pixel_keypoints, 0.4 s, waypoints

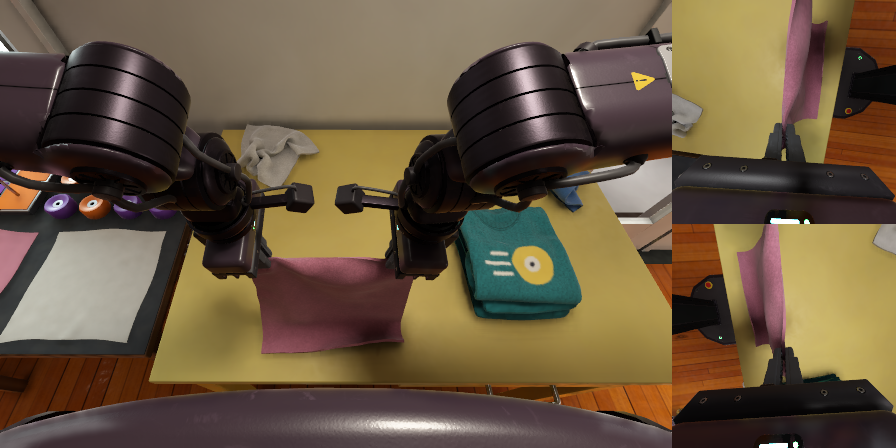R 84 50 467, -10 45 88, 0 -89 46, 4. L -107 49 467, 11 45 88, 0 89 -46, 5. Base. Head 0 56. Camera 1417, 0 -56 -83

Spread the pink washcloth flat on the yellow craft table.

R593432410563534409561507422 L382433406418535407421507420 B500500500
